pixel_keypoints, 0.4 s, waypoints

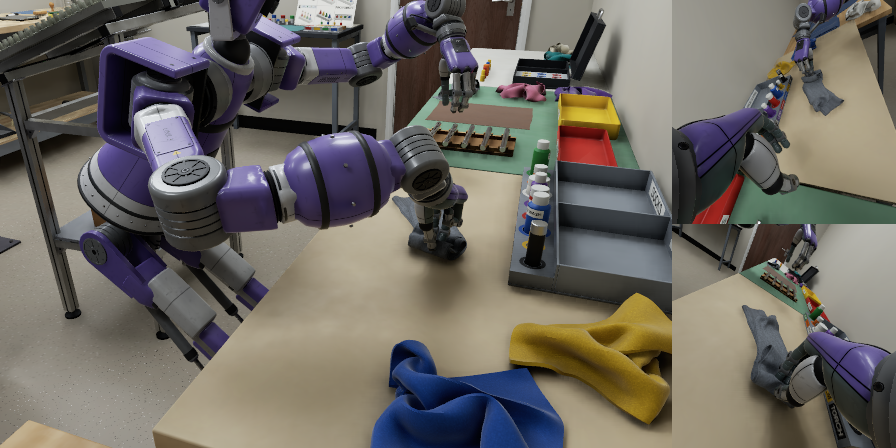R 163 26 901, 7 84 54, 54 -48 69, 4, tips 15 37 124, 23 57 125, 6 55 125, -10 43 56. L 258 -270 1219, 0 89 45, -27 -43 86, 42, tips 15 -18 124, 24 -75 125, 6 -76 125, -10 -40 66. Base. Camera 455, 0 -89 -45

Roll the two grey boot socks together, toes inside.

R605401518596509499600504497t501505499i500497499m500497499r500499501 L619235500608314502621325498t500501500m500500500r500500500 B501500500
